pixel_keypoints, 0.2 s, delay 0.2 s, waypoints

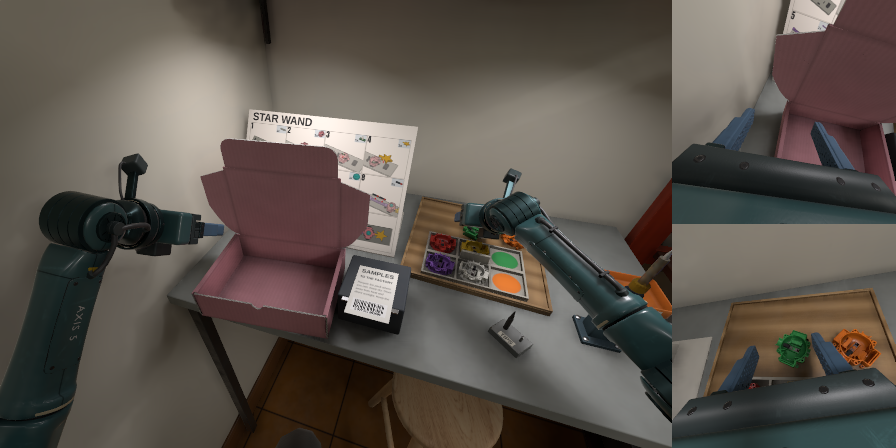R 339 -10 730, 14 4 99, 98 12 -14, 74. L -257 5 551, 13 4 99, 98 11 -14, 80. Base. Head -6 38. Camera 1327, 0 -79 -62

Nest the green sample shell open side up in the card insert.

R659488522620489518660496518 L310499499 B499500500
